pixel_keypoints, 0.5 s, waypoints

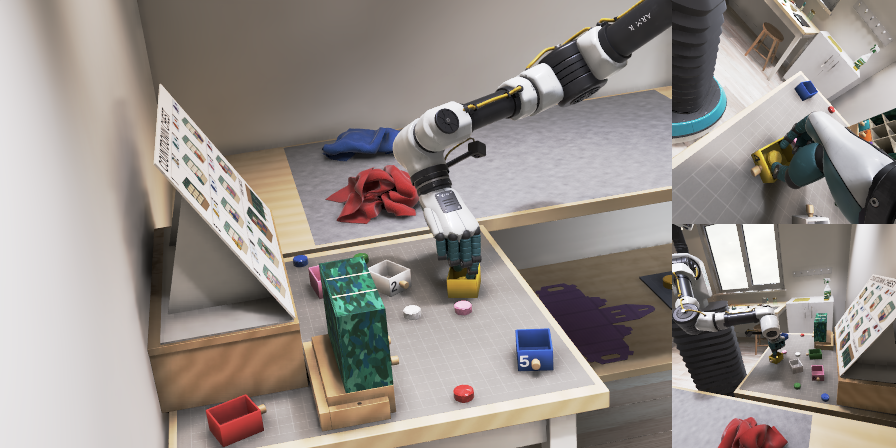R 214 75 1617, 11 91 39, 37 33 -87, 13, tips 15 27 124, 16 67 125, 6 44 74, -10 41 66, -21 39 59. Base. Camera 772, -11 -91 -40

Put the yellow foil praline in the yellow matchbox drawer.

R621454495620547497632559494t500499500i500500500m500500500r500500500l500500500 B500500500
